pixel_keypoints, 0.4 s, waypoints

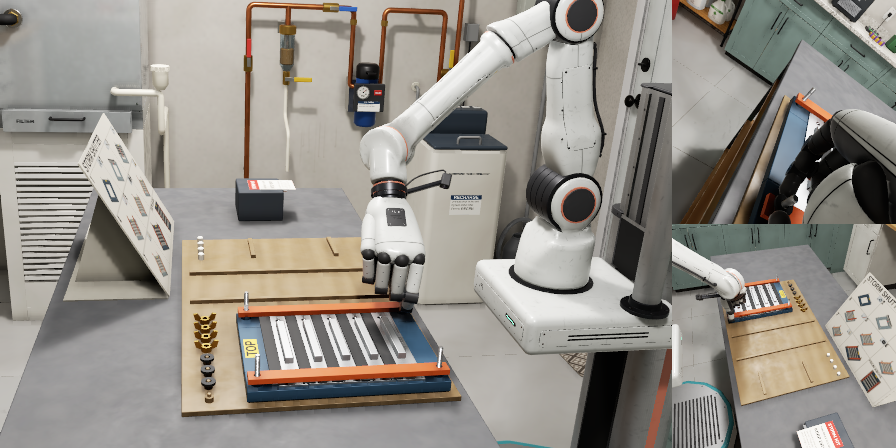R 115 149 1388, -5 94 33, 10 34 -94, 7, tips 25 44 155, 26 82 156, 9 64 90, -14 61 80, -31 59 73. Base. Camera 645, 5 -94 -34

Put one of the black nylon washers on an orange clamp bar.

R568530500561617502564629498t500497500i500503500m500499500r500500500l501500500 B500500500
